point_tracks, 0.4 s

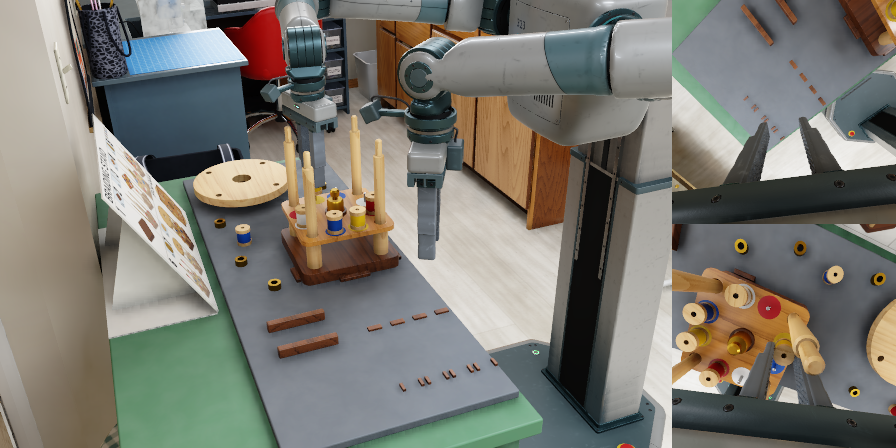R -44 -91 1415, 5 88 48, -53 -38 75, 28. L 137 26 1059, 5 88 48, 22 -48 85, 45. Base. Camera 749, -5 -88 -48
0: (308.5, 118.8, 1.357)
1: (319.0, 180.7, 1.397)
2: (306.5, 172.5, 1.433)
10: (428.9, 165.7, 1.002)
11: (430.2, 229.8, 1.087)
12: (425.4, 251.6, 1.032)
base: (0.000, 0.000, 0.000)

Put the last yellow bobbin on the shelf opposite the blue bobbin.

0: (309.1, 124.4, 1.363)
1: (318.8, 185.4, 1.404)
2: (307.7, 178.0, 1.436)
10: (428.7, 165.6, 1.002)
11: (430.1, 229.8, 1.087)
12: (425.3, 251.5, 1.032)
